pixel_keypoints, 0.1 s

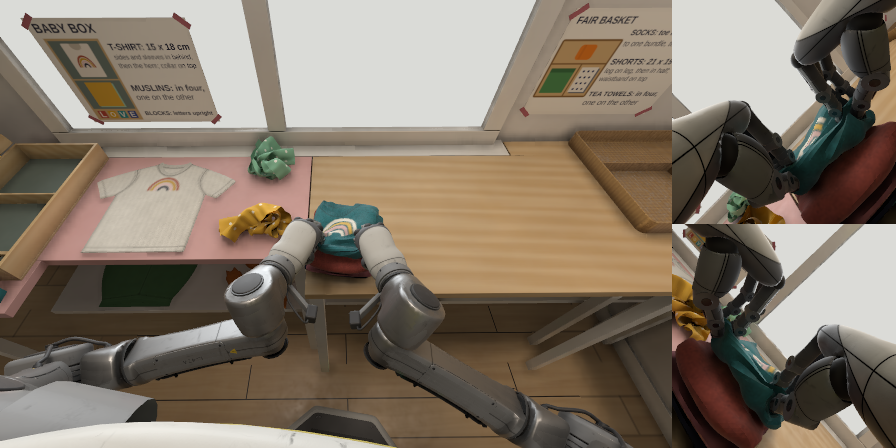R 64 49 656, 0 6 100, -32 -95 6, 1, tips 17 41 134, 27 58 137, 4 59 138, -11 51 132. L -45 40 663, 13 7 99, -37 93 -2, 2, tips 16 -38 134, 26 -55 136, 8 -57 138, -12 -51 132. Base. Head 9 52. Camera 1495, 0 -62 -78

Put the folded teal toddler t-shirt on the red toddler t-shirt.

R534539503528541503526532502t506543476i490471485m501481490r500500500 L465530504477534503480524503t506455476i491528485m497519489r500500500
